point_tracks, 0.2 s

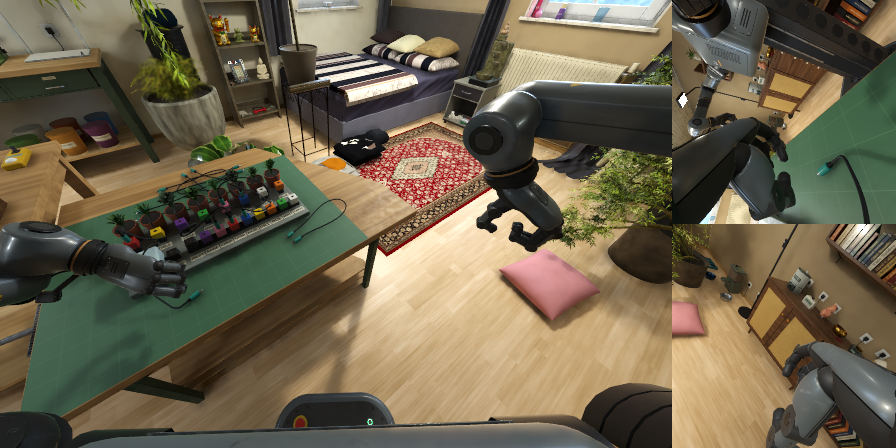R 328 27 429, 1 68 74, 84 40 -38, 28, tips 17 16 107, 27 77 109, 6 44 74, -13 41 66. L -345 123 501, 36 23 90, -87 -25 42, 5, tips 17 -31 108, 25 -61 109, 6 -44 75, -13 -40 66. Base. Head -1 47. Camera 528, 0 -68 -74
0: (549.9, 187.4, 0.341)
1: (492.6, 232.0, 0.439)
2: (520.7, 242.5, 0.420)
3: (0.017, 0.016, 0.107)
4: (0.027, 0.077, 0.109)
5: (0.006, 0.044, 0.074)
6: (-0.013, 0.041, 0.066)
10: (113.6, 277.3, 0.393)
11: (177.7, 276.3, 0.506)
12: (184.2, 280.1, 0.496)
13: (0.017, -0.031, 0.108)
14: (0.025, -0.061, 0.109)
15: (0.006, -0.044, 0.075)
16: (-0.013, -0.040, 0.066)
base: (0.000, 0.000, 0.000)
head: (-0.026, 0.828)

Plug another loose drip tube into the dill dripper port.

0: (549.8, 187.4, 0.341)
1: (492.5, 231.9, 0.439)
2: (520.7, 242.5, 0.420)
3: (0.018, 0.015, 0.107)
4: (0.026, 0.076, 0.109)
5: (0.006, 0.044, 0.075)
6: (-0.013, 0.041, 0.067)
10: (111.2, 278.4, 0.393)
11: (175.3, 277.1, 0.507)
12: (181.9, 280.7, 0.497)
13: (0.017, -0.032, 0.107)
14: (0.026, -0.061, 0.109)
